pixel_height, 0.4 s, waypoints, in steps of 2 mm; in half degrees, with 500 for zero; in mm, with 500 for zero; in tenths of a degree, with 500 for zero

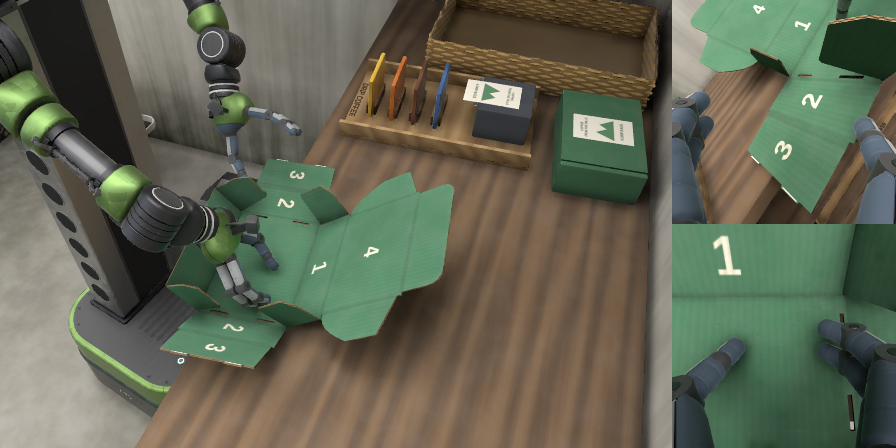R -125 843 631, 56 81 -19, -18 -11 -98, 64, tips 0 -44 146, 12 37 146, -12 37 146. L -134 798 900, 63 35 -69, -68 68 -28, 126, tips 0 72 145, 12 -71 147, -12 -71 147. Base. Camera 1687, 0 74 67, 100 0 0

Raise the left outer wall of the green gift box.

R261286416495500503483t500518499i500500500m500500500 L267155445500500500499t500499500i500500500m500500500 B500500500
